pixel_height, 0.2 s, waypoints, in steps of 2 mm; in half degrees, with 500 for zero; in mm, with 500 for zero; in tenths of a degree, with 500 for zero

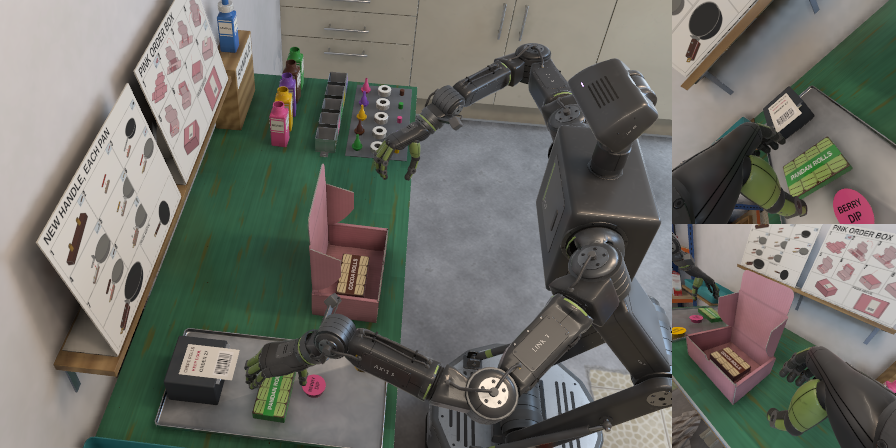R 174 1181 1318, -15 91 -38, -96 -23 -18, 48, tips 15 15 124, 21 78 125, 4 79 125, -13 79 121, -28 81 109. L -96 1255 774, -6 100 0, 99 6 -16, 85, tips 15 3 125, 21 -97 126, 4 -96 125, -13 -97 122, -27 -93 108. Base. Camera 2160, 1 72 69, 100 -2 0

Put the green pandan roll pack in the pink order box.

R395173489500500500501t500500501i500500500m500500500r500500500l500499500 L274383438502501499503t501502500i500498500m500498500r500498500l499495497 B500500500
